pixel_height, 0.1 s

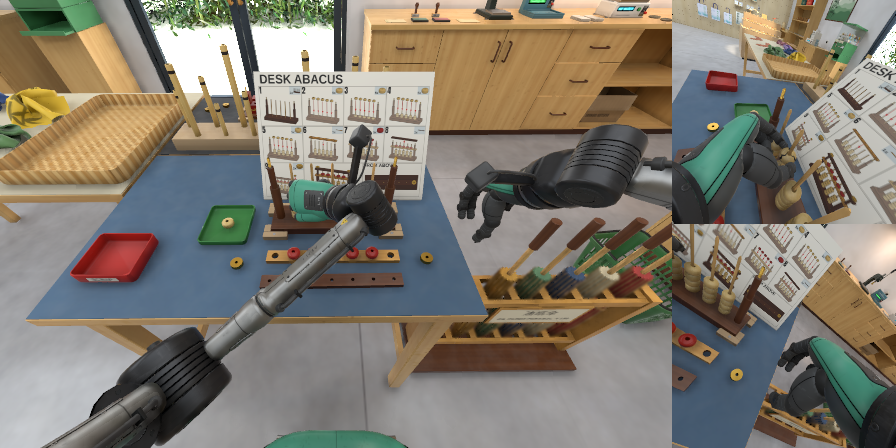R 248 350 320, 0 100 -1, 0 1 100, 41, tips 15 19 125, 24 74 125, 6 75 126, -10 40 66, -22 39 59. L -50 362 434, 1 60 80, 100 1 -2, 12, tips 14 -28 124, 15 -66 125, 6 -45 63, -11 -42 56, -22 -42 51. Base. Camera 473, 0 74 67, 100 0 0

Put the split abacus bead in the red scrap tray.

R471223123t500500500i500500500m500500500r500500499l500500499 L311177138500507500488t502494498i501506499m500500500r500499500l501500500 B500500500
